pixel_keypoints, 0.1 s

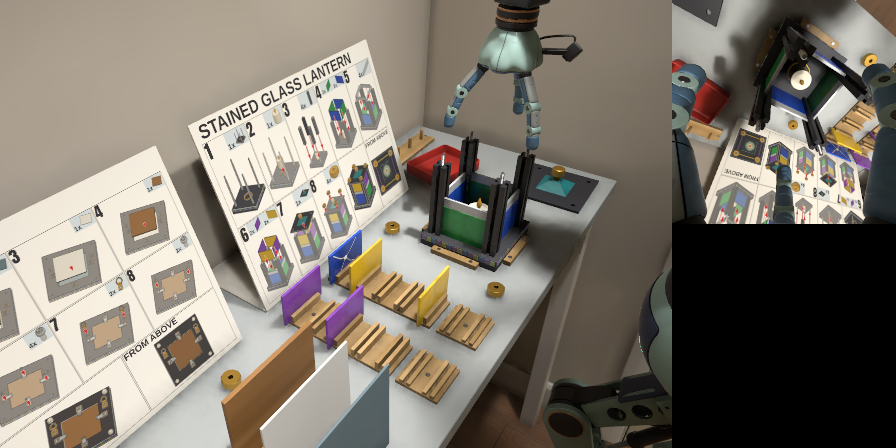R 264 -165 922, 0 84 55, -60 44 -67, 142, tips 0 -79 147, 69 40 147, -69 40 147. Base. Camera 1396, -3 -81 -58

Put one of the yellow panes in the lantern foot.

R674232480681326474641368491t500512499i492495500m508495500 B500500500
